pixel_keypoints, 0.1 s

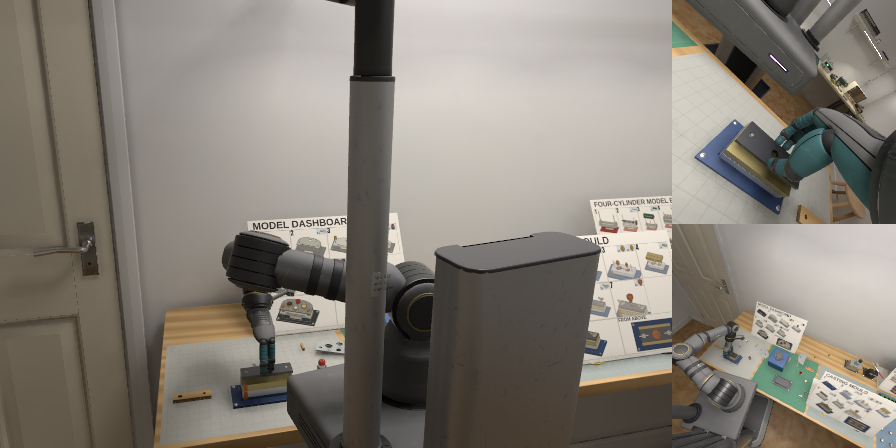R -141 289 1110, 0 97 25, 20 25 -95, 21, tips 11 23 104, 18 54 104, 3 57 105. Base. Camera 1472, 1 -96 -27

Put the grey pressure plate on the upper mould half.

R429631501431707495432716507t503519493i499488496m500493497 B500500500
